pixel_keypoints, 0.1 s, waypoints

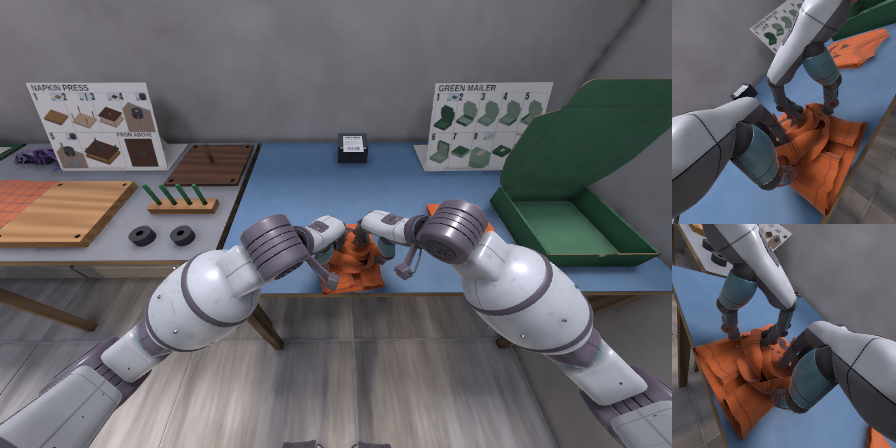R 92 67 594, -7 56 82, -58 -69 42, 42, tips 22 27 153, 30 89 155, 5 89 155. L -12 79 585, 5 55 83, -45 76 -47, 43, tips 21 -26 153, 30 -89 155, 6 -89 154. Base. Head 0 50. Camera 1351, 0 -64 -77

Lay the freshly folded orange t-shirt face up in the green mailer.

R542489527541544514528523514t500500500i500501500m500500500 L491497523489551510499528510t500500500i500500500m499499500 B500500500 E501500
